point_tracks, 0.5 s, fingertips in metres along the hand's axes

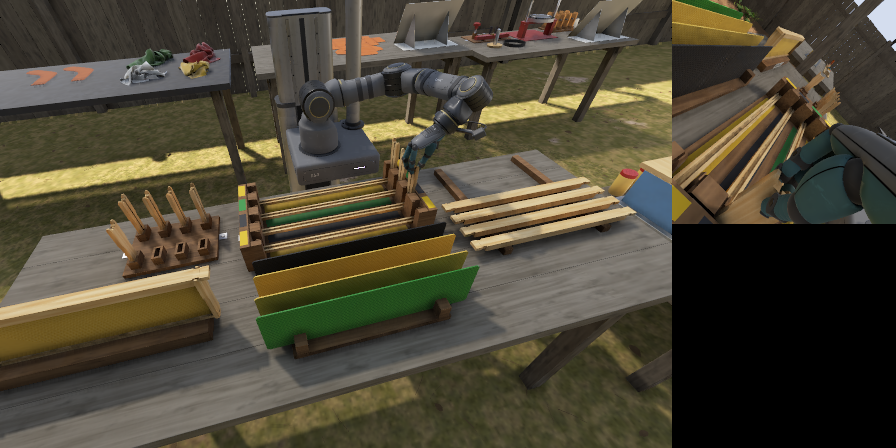R 208 -145 803, -10 76 64, -96 9 -26, 5, tips 11 31 105, 18 49 107, 3 49 107. Base. Camera 613, -3 -72 -69
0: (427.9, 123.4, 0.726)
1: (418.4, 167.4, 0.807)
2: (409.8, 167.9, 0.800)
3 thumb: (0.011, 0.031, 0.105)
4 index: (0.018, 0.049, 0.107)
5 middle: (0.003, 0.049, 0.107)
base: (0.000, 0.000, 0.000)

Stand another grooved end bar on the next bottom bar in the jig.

0: (428.4, 121.9, 0.723)
1: (419.4, 166.2, 0.804)
2: (409.7, 166.7, 0.796)
3 thumb: (0.011, 0.029, 0.106)
4 index: (0.018, 0.051, 0.107)
5 middle: (0.003, 0.050, 0.107)
